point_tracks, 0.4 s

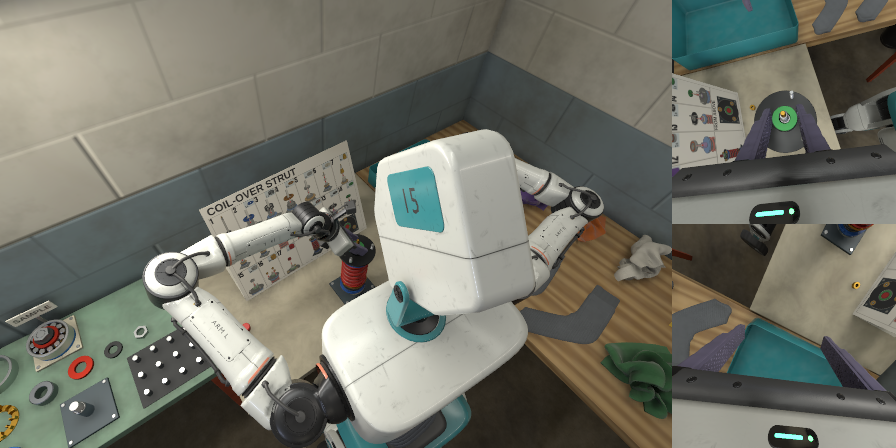R 329 -38 1078, -2 60 80, -81 -47 34, 128. L 63 60 984, 49 27 83, 49 70 -52, 41. Base. Camera 1856, 2 -61 -80
0: (450.5, 184.3, 0.983)
1: (461.6, 221.8, 1.053)
2: (418.5, 200.2, 1.103)
10: (336.6, 233.4, 0.885)
11: (362.4, 251.7, 0.968)
12: (351.5, 236.1, 1.000)
base: (0.000, 0.000, 0.000)

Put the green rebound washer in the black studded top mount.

0: (450.4, 184.3, 0.982)
1: (461.5, 221.8, 1.053)
2: (418.4, 200.2, 1.103)
10: (336.3, 233.3, 0.884)
11: (363.4, 253.5, 0.964)
12: (350.0, 234.3, 1.002)
